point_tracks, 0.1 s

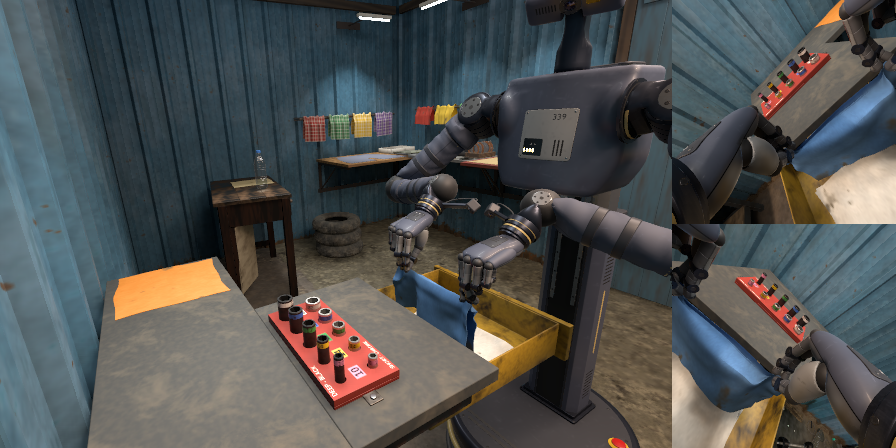R 164 99 844, -19 97 16, -75 -4 -67, 0, tips 17 33 123, 23 48 124, 7 44 124, -10 43 56, -22 41 51. L 257 143 690, -18 97 16, 93 11 36, 0, tips 16 -40 123, 23 -50 126, 5 -38 120, -10 -43 56, -22 -42 51. Base. Camera 1207, -5 -95 -29
0: (415.1, 215.7, 0.825)
1: (406.5, 264.7, 0.850)
2: (401.3, 265.1, 0.837)
3: (0.017, 0.033, 0.123)
4: (0.023, 0.048, 0.124)
5: (0.007, 0.044, 0.124)
6: (-0.010, 0.043, 0.056)
7: (-0.022, 0.041, 0.051)
10: (482.6, 237.1, 0.671)
11: (471.4, 296.9, 0.694)
12: (463.2, 296.5, 0.687)
13: (0.016, -0.040, 0.123)
14: (0.023, -0.050, 0.126)
15: (0.005, -0.038, 0.120)
16: (-0.010, -0.043, 0.056)
17: (-0.022, -0.042, 0.051)
base: (0.000, 0.000, 0.000)

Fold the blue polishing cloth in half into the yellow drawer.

0: (411.6, 217.8, 0.822)
1: (403.1, 267.0, 0.847)
2: (397.8, 267.4, 0.834)
3: (0.017, 0.050, 0.117)
4: (0.022, 0.042, 0.121)
5: (0.005, 0.037, 0.120)
6: (-0.010, 0.044, 0.055)
7: (-0.021, 0.041, 0.051)
10: (479.2, 240.2, 0.666)
11: (468.0, 300.1, 0.690)
12: (459.7, 299.8, 0.683)
13: (0.018, -0.056, 0.116)
14: (0.020, -0.038, 0.121)
15: (0.005, -0.037, 0.119)
17: (-0.021, -0.041, 0.051)
